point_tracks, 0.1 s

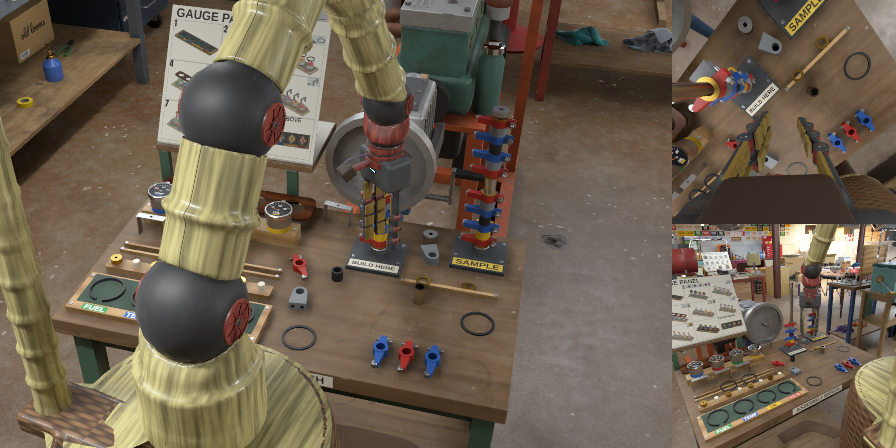R 87 18 1500, 1 80 60, 55 50 -67, 43. Camera 1806, 2 -81 -59
0: (383.7, 178.9, 1.428)
1: (372.0, 224.5, 1.521)
2: (392.2, 241.8, 1.479)

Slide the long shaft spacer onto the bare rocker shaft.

0: (406.7, 195.4, 1.431)
1: (388.3, 242.6, 1.517)
2: (416.5, 255.8, 1.487)
